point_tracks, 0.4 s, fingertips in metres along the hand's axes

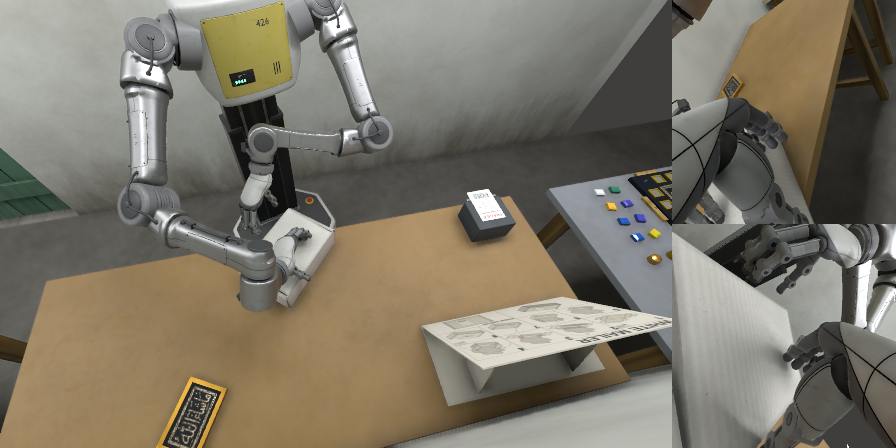R -93 94 887, 47 26 84, -12 -92 36, 99, tips 9 -6 134, 24 110 135, 7 108 135, -11 109 131. L -219 -26 957, 19 57 80, 50 -76 42, 87, tips 10 0 134, 25 -102 136, 7 -103 136, -12 -104 132. Base. Camera 877, 0 -55 -83
0: (274.3, 248.4, 0.786)
1: (303.6, 278.0, 0.865)
2: (299.8, 236.8, 0.908)
3 thumb: (0.009, -0.006, 0.134)
4 index: (0.024, 0.110, 0.135)
5 middle: (0.007, 0.108, 0.135)
6 ring: (-0.011, 0.109, 0.131)
10: (245.4, 188.2, 0.860)
11: (272.3, 201.4, 0.979)
12: (251.2, 228.0, 0.935)
13 thumb: (0.010, 0.000, 0.134)
14 index: (0.025, -0.102, 0.136)
15 middle: (0.007, -0.103, 0.136)
16 ring: (-0.012, -0.104, 0.132)
base: (0.000, 0.000, 0.000)

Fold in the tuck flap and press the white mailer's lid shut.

0: (273.8, 245.3, 0.796)
1: (304.7, 277.1, 0.864)
2: (299.7, 238.8, 0.919)
4 index: (0.027, 0.105, 0.137)
5 middle: (0.007, 0.109, 0.135)
10: (246.5, 194.3, 0.893)
11: (276.2, 209.1, 1.002)
12: (251.9, 233.0, 0.964)
15 middle: (0.007, -0.102, 0.136)
